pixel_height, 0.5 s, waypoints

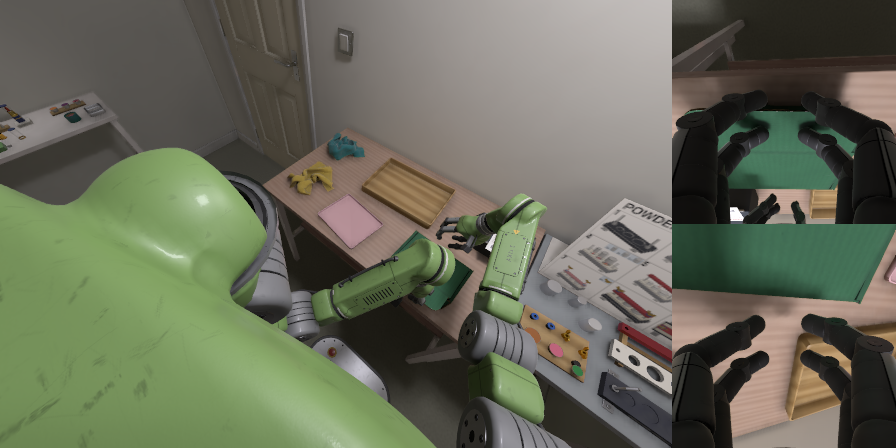R 382 659 390, -21 93 30, -79 -34 50, 30, tips 18 -23 147, 18 23 146, -18 23 147, -18 -23 147. L 214 653 217, 13 98 13, -70 0 72, 28, tips 18 22 147, 18 -22 147, -18 -22 146, -18 22 146. Base. Camera 761, 0 83 56, 100 0 0

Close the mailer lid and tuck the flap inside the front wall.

R442240084500498500501t500500500i500500500m500500500r500501500 L404291082498499502501t500500500i500500500m500499501r500500500 B500500500
